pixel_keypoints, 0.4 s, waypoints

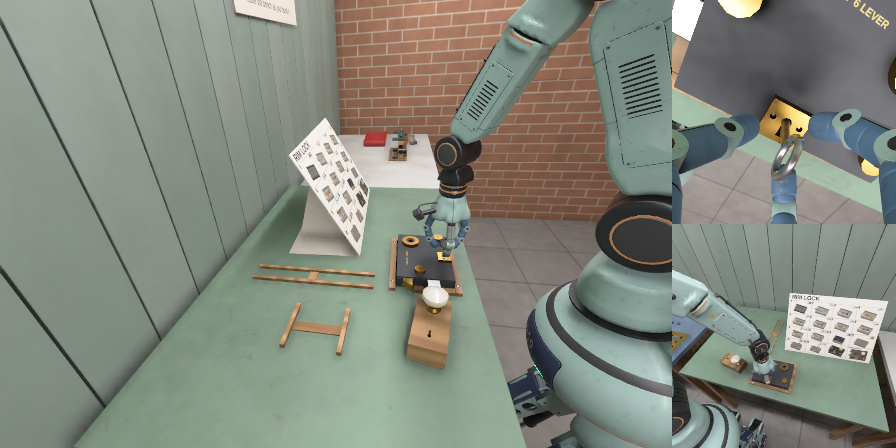R 284 57 780, 8 86 50, 18 -50 84, 38, tips 0 -27 146, 23 13 147, -23 13 146. Base. Camera 524, -6 -87 -49

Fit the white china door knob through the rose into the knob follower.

R616435444613517429607491463t500487500i511507500m489507500
